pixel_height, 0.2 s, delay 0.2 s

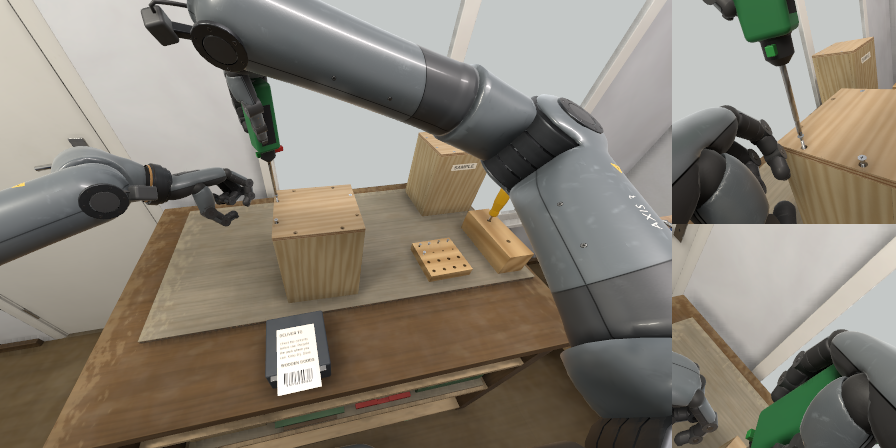R -139 166 418, 1 100 5, -42 -4 91, 35, tips 11 21 123, 26 70 124, 6 74 124, -15 75 121. L -191 321 385, 46 89 4, -41 25 -88, 8, tips 17 -30 107, 25 -64 109, 6 -44 75, -13 -40 66. Base. Head -8 43. Camera 575, 0 68 73, 100 0 0

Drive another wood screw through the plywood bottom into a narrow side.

R256136393498501499485t511547480i498474490m500484495r501492498 L241210253500500500501t500501501i500500500m500500500r500500499 B500500500
